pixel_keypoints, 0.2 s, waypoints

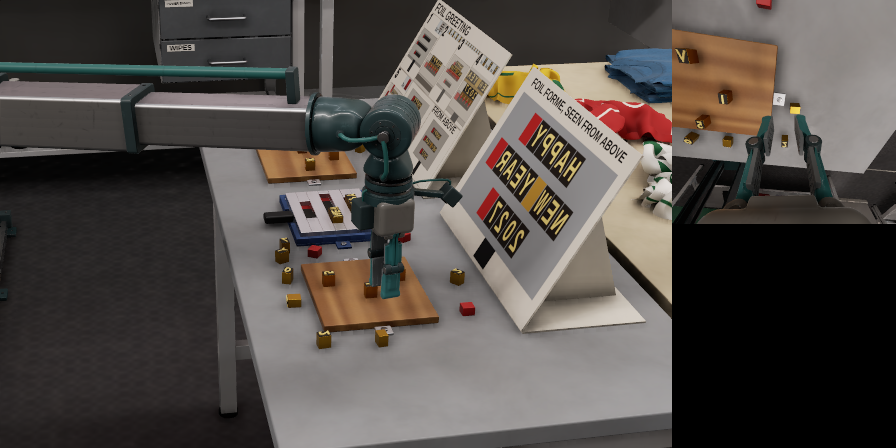R 68 79 1556, -2 91 42, 36 40 -84, 27. Base. Camera 808, 2 -91 -42

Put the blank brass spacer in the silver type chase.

R552509499544615499555638498 B500500500
